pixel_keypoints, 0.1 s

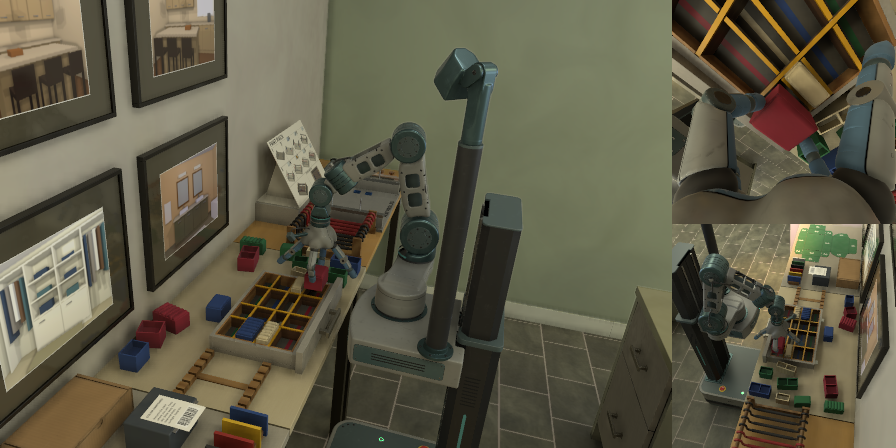R -60 144 1744, -7 91 41, 25 -38 89, 73, tips 0 -46 157, 119 0 143, 0 47 158, -116 0 145. Base. Camera 1749, 7 -91 -41

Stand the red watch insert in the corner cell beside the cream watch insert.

R482520502477580506484563498t500503500i501500500m500497500r500500500 B500500500
